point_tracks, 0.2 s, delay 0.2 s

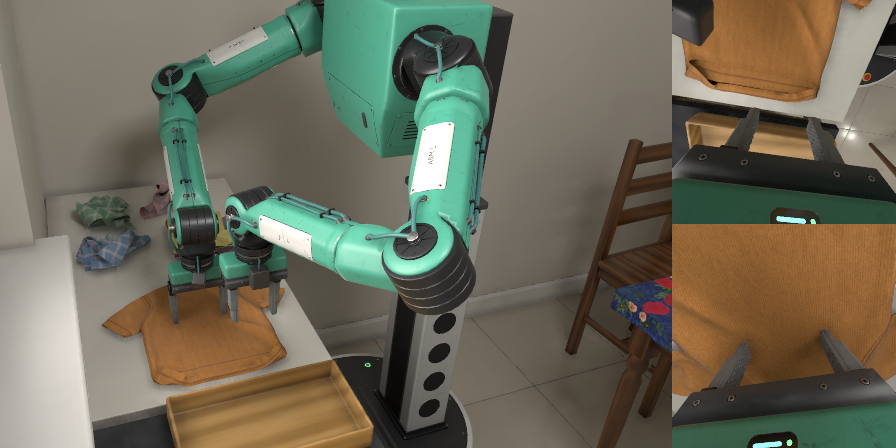R -285 184 1356, -7 87 49, -92 14 -37, 89. L -150 158 1184, -6 87 49, 92 -15 36, 61. Base. Camera 1633, 7 -87 -49
0: (196.5, 263.1, 1.297)
1: (224.1, 306.3, 1.376)
2: (172.2, 316.1, 1.335)
10: (252.5, 253.9, 1.125)
11: (274.1, 305.1, 1.199)
12: (231.1, 313.7, 1.169)
base: (0.000, 0.000, 0.000)

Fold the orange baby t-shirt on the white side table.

0: (196.7, 264.1, 1.299)
1: (224.3, 307.1, 1.378)
2: (172.4, 317.0, 1.338)
10: (246.1, 266.7, 1.167)
11: (275.3, 313.9, 1.246)
12: (217.7, 325.9, 1.205)
